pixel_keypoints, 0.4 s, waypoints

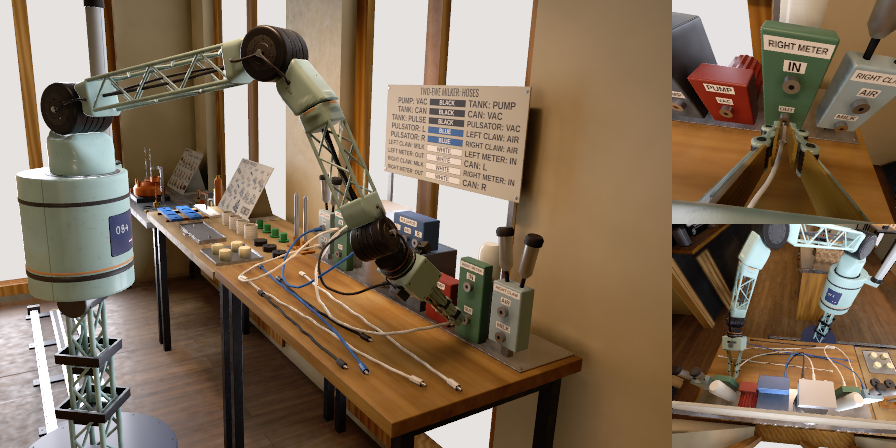R 298 232 1428, 62 59 52, 50 21 -84, 14. Base. Camera 639, 2 -97 -24

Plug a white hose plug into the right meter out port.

R596597507618631503624635511 B500500499
